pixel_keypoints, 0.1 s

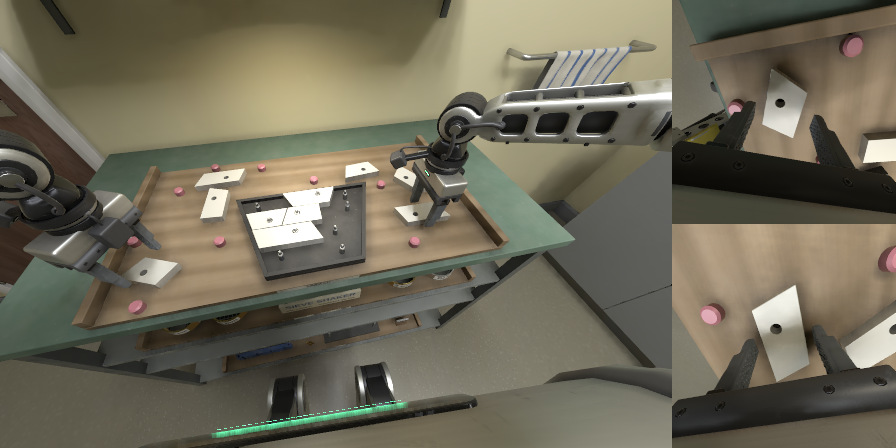R 197 -34 512, 0 63 78, -20 -76 62, 66. L -355 68 400, 0 63 78, 19 -76 62, 66. Base. Head -7 51. Camera 1214, 0 -63 -78

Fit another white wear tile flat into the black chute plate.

R604411500590491517580463484 B500500500 E500499
